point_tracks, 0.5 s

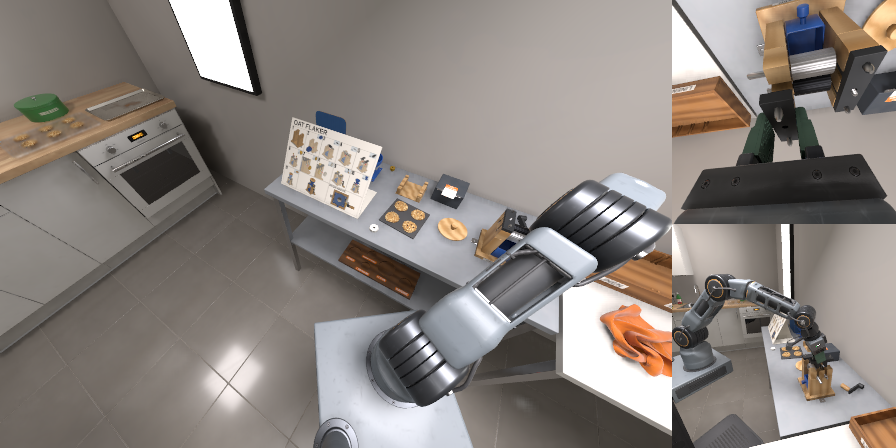R 652 3 667, 18 36 91, -85 -41 33, 29. Base. Head -7 52. Camera 738, 0 -62 -79
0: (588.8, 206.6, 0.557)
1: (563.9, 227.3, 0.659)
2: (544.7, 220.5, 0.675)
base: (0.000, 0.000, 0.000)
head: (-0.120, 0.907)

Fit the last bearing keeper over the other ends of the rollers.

0: (582.8, 211.2, 0.571)
1: (553.6, 228.5, 0.678)
2: (545.9, 225.7, 0.684)
